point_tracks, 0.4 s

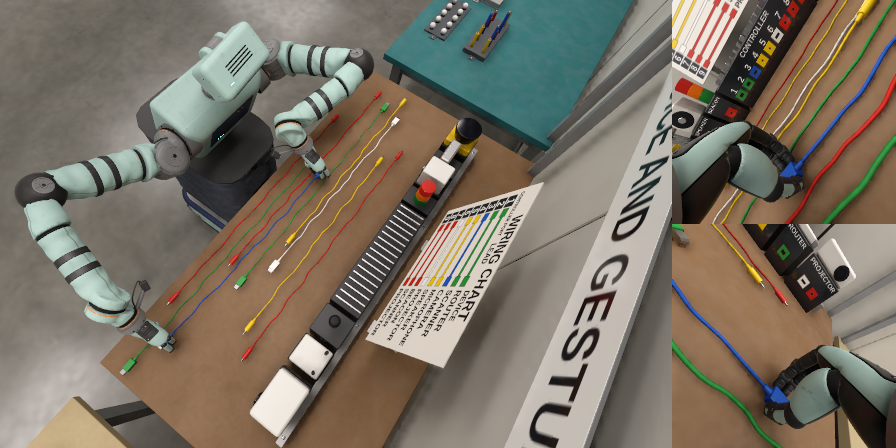R -453 308 939, -11 45 89, 79 58 -19, 16, tips 12 24 104, 18 53 106, 3 53 106. L -60 -164 1151, 5 27 96, -79 -58 20, 17, tips 13 -26 105, 18 -55 105, 4 -55 105. Base. Camera 1025, 6 -37 -93
0: (150.0, 330.0, 0.833)
1: (161.3, 333.5, 0.943)
2: (170.7, 342.3, 0.936)
3: (0.012, 0.024, 0.104)
4: (0.018, 0.053, 0.106)
5: (0.003, 0.053, 0.106)
10: (312.9, 156.6, 1.036)
11: (312.4, 169.9, 1.155)
12: (321.1, 176.1, 1.148)
13: (0.013, -0.026, 0.105)
14: (0.018, -0.055, 0.105)
15: (0.004, -0.055, 0.105)
base: (0.000, 0.000, 0.000)

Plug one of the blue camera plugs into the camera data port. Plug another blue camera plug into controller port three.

0: (150.2, 329.9, 0.834)
1: (163.5, 335.4, 0.942)
2: (168.8, 340.3, 0.938)
3: (0.014, 0.035, 0.101)
4: (0.017, 0.046, 0.103)
5: (0.003, 0.049, 0.104)
10: (312.9, 156.6, 1.036)
11: (314.3, 171.3, 1.154)
12: (319.1, 174.7, 1.150)
13: (0.013, -0.036, 0.102)
14: (0.018, -0.049, 0.104)
15: (0.004, -0.052, 0.104)
